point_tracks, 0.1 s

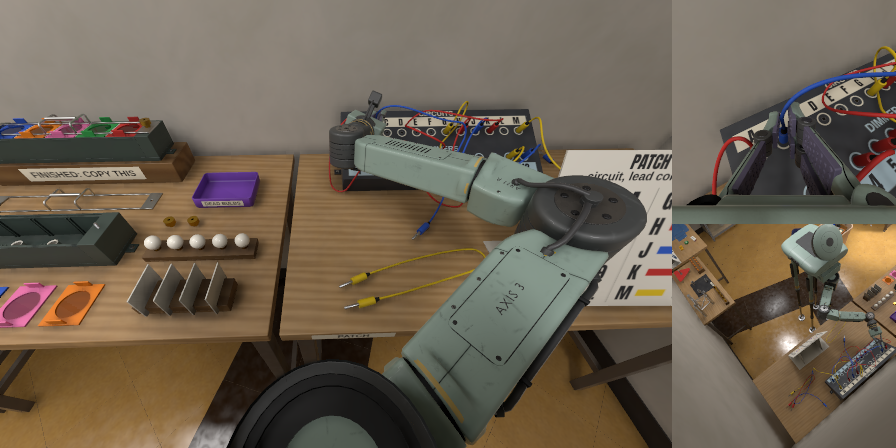R 109 -286 693, 36 -54 76, 89 45 -9, 10. Base. Head -2 47. Camera 1312, 0 -68 -73
0: (363.0, 128.7, 0.602)
1: (370.4, 114.5, 0.695)
2: (380.4, 119.1, 0.692)
base: (0.000, 0.000, 0.000)
head: (-0.034, 0.820)

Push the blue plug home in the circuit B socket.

0: (362.6, 133.5, 0.620)
1: (369.7, 119.3, 0.713)
2: (379.4, 123.8, 0.710)
